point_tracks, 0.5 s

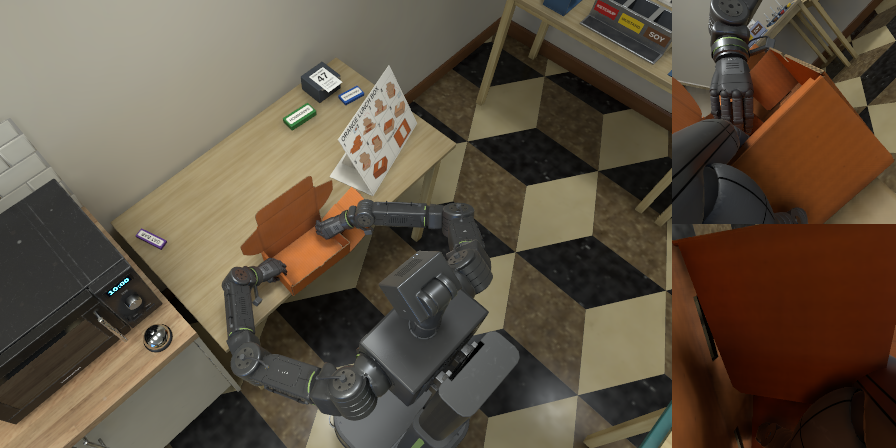R -47 19 1859, -45 -9 89, -73 61 -31, 0, tips 19 34 101, 18 42 105, 4 38 103, -11 39 102, -24 40 91. L -185 174 1768, 19 32 93, -75 65 -8, 5, tips 13 -32 103, 17 -49 104, 3 -49 104, -10 -50 102, -24 -53 92. Base. Camera 2437, -2 -48 -87
0: (337.2, 231.9, 1.753)
1: (323.6, 226.7, 1.862)
2: (319.4, 230.2, 1.856)
3: (0.019, 0.034, 0.101)
4: (0.018, 0.042, 0.105)
5: (0.004, 0.038, 0.103)
6: (-0.011, 0.039, 0.102)
7: (-0.024, 0.040, 0.091)
10: (267.9, 266.8, 1.657)
11: (276.1, 278.4, 1.767)
12: (281.8, 273.4, 1.769)
13: (0.013, -0.032, 0.103)
14: (0.017, -0.049, 0.104)
15: (0.003, -0.049, 0.104)
16: (-0.010, -0.050, 0.102)
17: (-0.024, -0.053, 0.092)
base: (0.000, 0.000, 0.000)

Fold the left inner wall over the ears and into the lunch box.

0: (338.2, 233.6, 1.759)
1: (323.6, 227.4, 1.867)
2: (319.4, 231.0, 1.861)
3: (0.019, 0.033, 0.101)
4: (0.018, 0.043, 0.105)
6: (-0.011, 0.038, 0.102)
7: (-0.023, 0.040, 0.091)
10: (268.5, 268.5, 1.670)
11: (277.5, 280.1, 1.780)
12: (282.2, 275.9, 1.782)
13: (0.015, -0.047, 0.097)
14: (0.017, -0.044, 0.102)
15: (0.003, -0.047, 0.103)
16: (-0.011, -0.048, 0.102)
17: (-0.023, -0.053, 0.092)
